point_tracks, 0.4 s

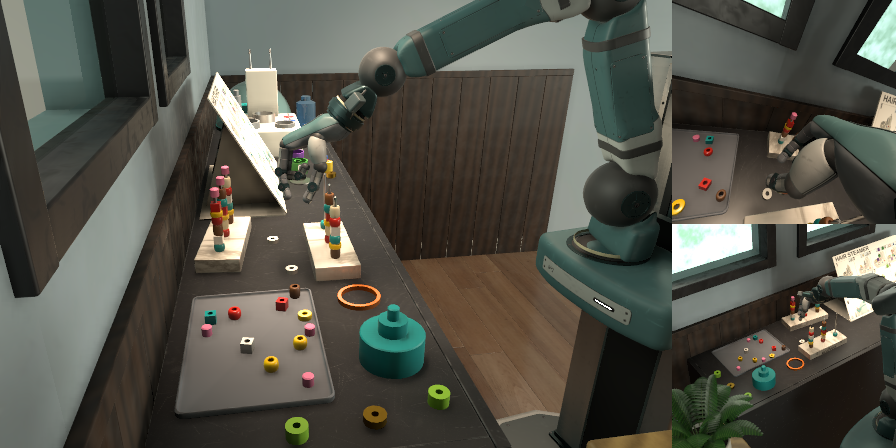R -64 -51 887, -13 99 8, -92 -15 35, 11, tips 15 28 125, 15 64 125, 7 44 74. Base. Camera 454, 0 -92 -39
0: (305.5, 119.3, 0.878)
1: (304.8, 193.6, 0.882)
2: (288.1, 191.2, 0.893)
3: (0.015, 0.028, 0.125)
4: (0.015, 0.064, 0.125)
5: (0.007, 0.044, 0.074)
base: (0.000, 0.000, 0.000)

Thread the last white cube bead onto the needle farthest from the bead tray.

0: (281.4, 158.6, 0.808)
1: (285.5, 239.0, 0.812)
2: (266.2, 237.1, 0.819)
4: (0.015, 0.065, 0.126)
